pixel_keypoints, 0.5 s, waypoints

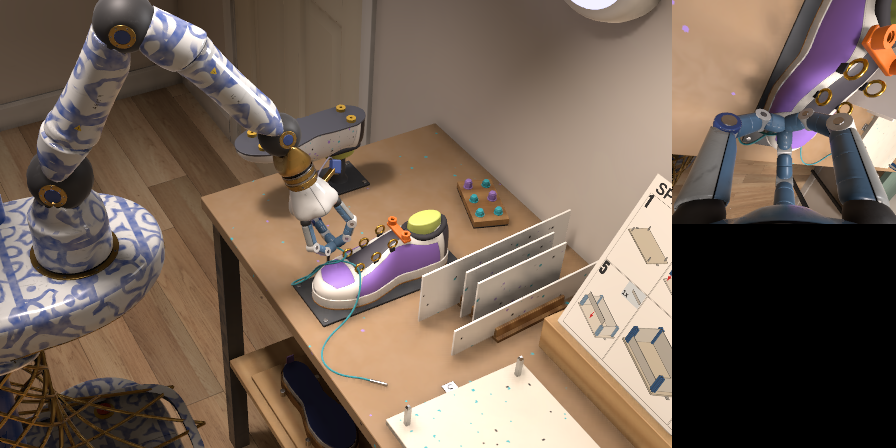R -1 40 1869, 38 77 52, 44 35 -83, 0, tips 0 -6 133, 6 4 134, -8 5 134. Base. Camera 1313, 2 -76 -65

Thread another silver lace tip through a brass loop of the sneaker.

R473455500496527501502535499t500505496i493496495m507495495 B500500500
